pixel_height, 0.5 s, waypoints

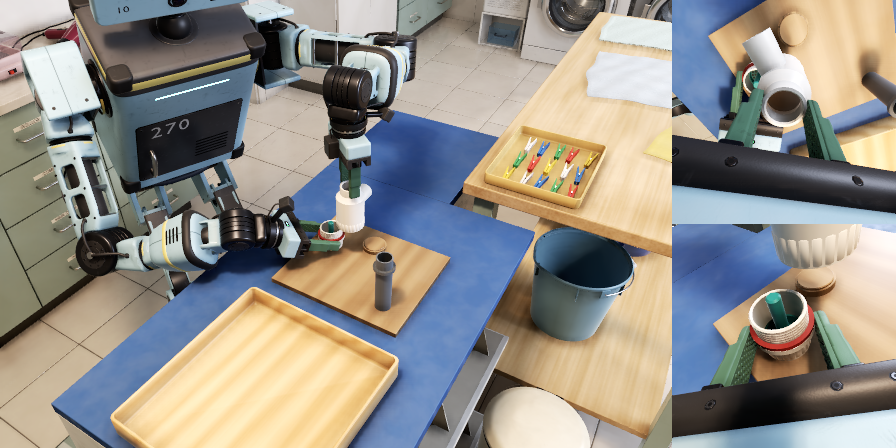R -34 793 963, 86 38 34, 37 -1 -93, 57. L 14 644 941, 1 100 0, 32 -1 -95, 40. Base. Camera 829, -1 62 79, 100 2 0

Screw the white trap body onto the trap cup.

R327236035500499501491 L329183173500501500492 B500500500
